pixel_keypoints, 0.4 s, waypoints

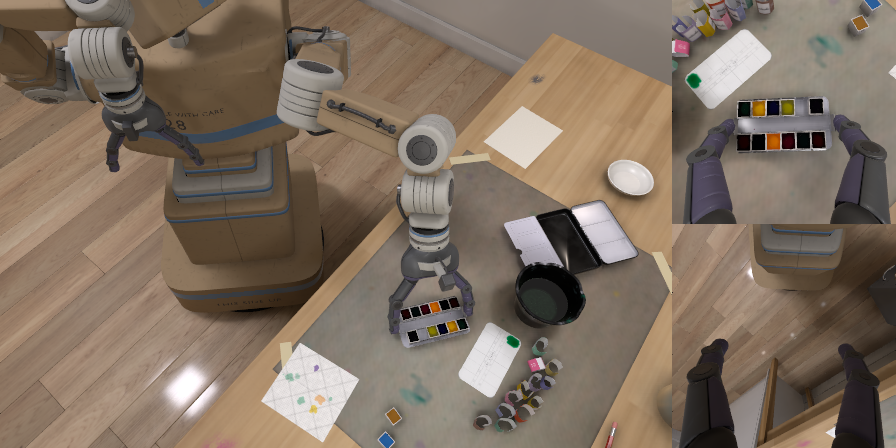R -318 -109 865, -1 52 85, 100 -8 6, 126, tips 0 -74 146, 0 74 147. L 161 156 823, 12 87 48, -97 20 -12, 114, tips 0 66 147, 0 -65 148. Camera 802, 0 -52 -85

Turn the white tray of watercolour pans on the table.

R297335500279411500362402500 L598537509554624520624630495t500488502i500518503
